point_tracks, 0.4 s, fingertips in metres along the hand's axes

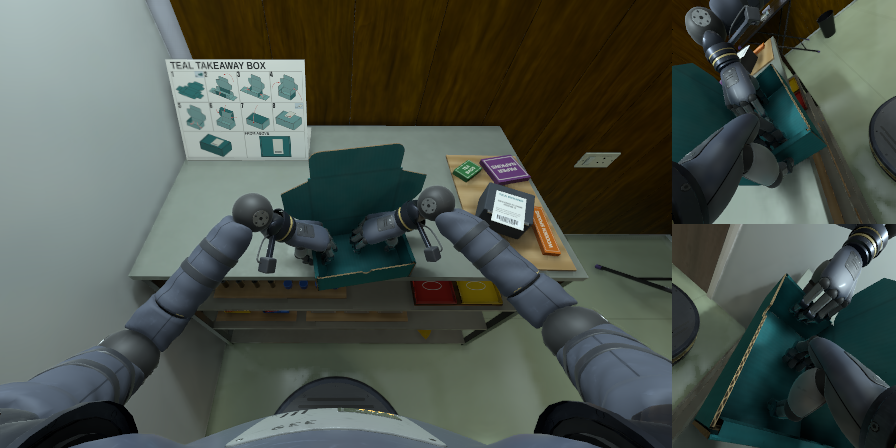R 98 66 720, -1 48 88, -100 2 -3, 61, tips 14 9 124, 19 87 125, 4 84 125, -13 85 122, -27 87 109. L -49 91 668, 0 59 81, -99 14 -10, 15, tips 15 -36 122, 20 -65 124, 4 -66 124, -13 -65 121, -27 -65 109. Base. Head 0 54. Camera 1438, 0 -59 -81
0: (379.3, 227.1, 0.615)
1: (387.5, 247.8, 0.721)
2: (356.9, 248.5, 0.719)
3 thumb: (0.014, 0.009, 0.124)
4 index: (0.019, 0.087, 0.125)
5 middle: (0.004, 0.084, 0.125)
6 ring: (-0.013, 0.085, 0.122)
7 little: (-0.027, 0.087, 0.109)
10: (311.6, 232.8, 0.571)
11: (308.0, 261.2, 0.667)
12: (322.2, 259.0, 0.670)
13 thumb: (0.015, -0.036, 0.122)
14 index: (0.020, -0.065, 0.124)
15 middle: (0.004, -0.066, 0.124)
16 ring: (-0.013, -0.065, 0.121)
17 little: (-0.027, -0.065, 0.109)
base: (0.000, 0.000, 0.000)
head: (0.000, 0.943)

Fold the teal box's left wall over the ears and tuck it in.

0: (379.4, 229.7, 0.624)
1: (387.4, 250.1, 0.730)
2: (358.2, 251.1, 0.728)
3 thumb: (0.015, 0.011, 0.124)
4 index: (0.021, 0.083, 0.126)
5 middle: (0.004, 0.083, 0.125)
10: (311.5, 233.9, 0.578)
11: (310.8, 261.8, 0.674)
12: (318.9, 260.6, 0.676)
13 thumb: (0.019, -0.063, 0.108)
14 index: (0.020, -0.047, 0.117)
15 middle: (0.004, -0.056, 0.120)
16 ring: (-0.012, -0.061, 0.120)
17 little: (-0.028, -0.066, 0.109)
